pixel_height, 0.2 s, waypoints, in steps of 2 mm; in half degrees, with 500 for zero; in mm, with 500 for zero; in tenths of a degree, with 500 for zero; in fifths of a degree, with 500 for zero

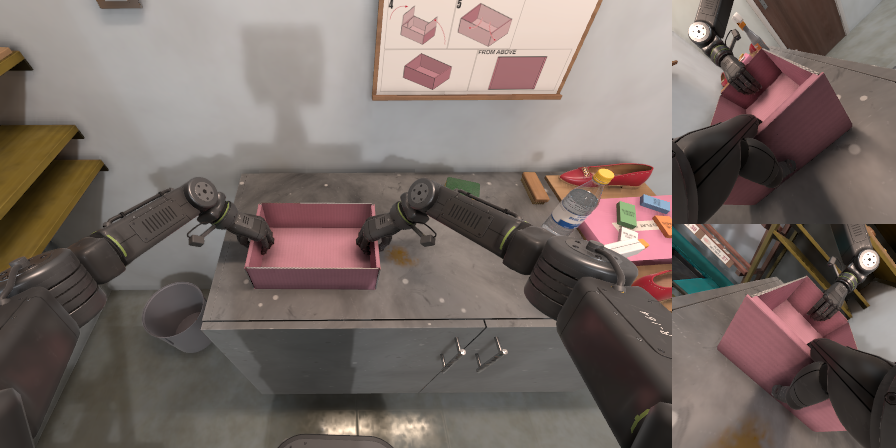R 92 635 426, -1 100 1, -100 -1 -1, 7, tips 13 34 104, 17 52 104, 4 54 104, -10 52 102, -23 54 91. L -193 634 428, -1 100 2, -100 -1 0, 3, tips 14 -34 102, 18 -49 105, 3 -50 104, -10 -50 102, -23 -51 91. Base. Head 2 51. Camera 1466, 0 78 63, 100 0 0

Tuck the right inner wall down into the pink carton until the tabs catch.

R372250417498501513493t502515494i500497499m500500500r500499500l501499500 L256250414500499500497t505466478i499526486m501509495r501510496l500502499 E500500
